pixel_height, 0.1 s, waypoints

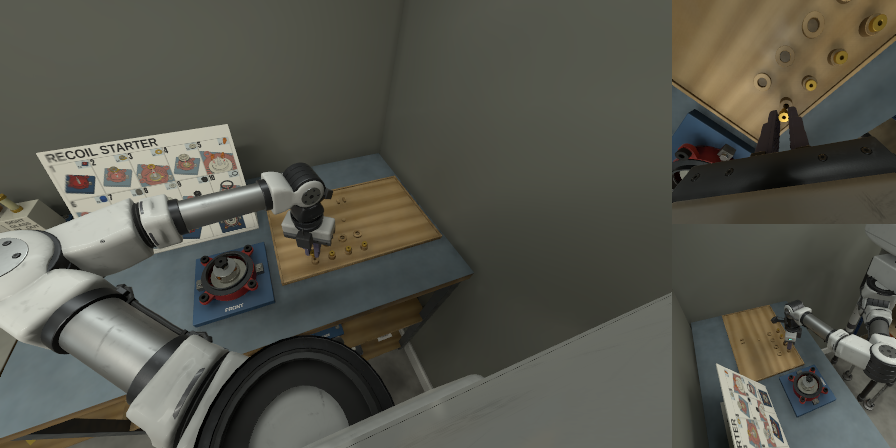R -60 513 343, 1 100 2, 97 0 -23, 13. Base. Camera 574, 0 76 65, 100 0 0

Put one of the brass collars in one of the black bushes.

R283240098500500500487 B500500500
